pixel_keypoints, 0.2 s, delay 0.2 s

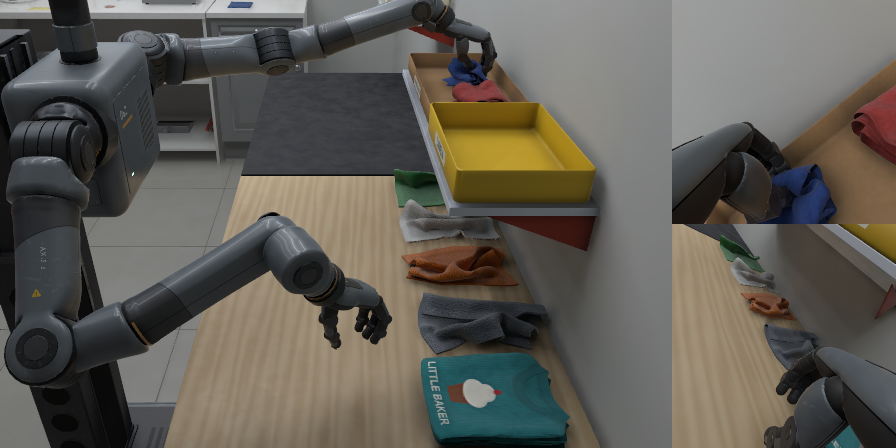R 22 179 998, 0 86 51, 81 -30 50, 37, tips 17 20 123, 26 74 124, 6 74 124, -15 74 121. L 338 -364 1456, 25 83 50, -97 21 13, 5, tips 12 -39 122, 25 -59 125, 6 -62 125, -13 -54 121. Base. Camera 782, 0 -86 -51

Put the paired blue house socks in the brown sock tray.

R513572500497673499527651501t500500500i500500500m500500500r500500500 L634198500635274501648269500t504506501i500498500m500501499r499493500
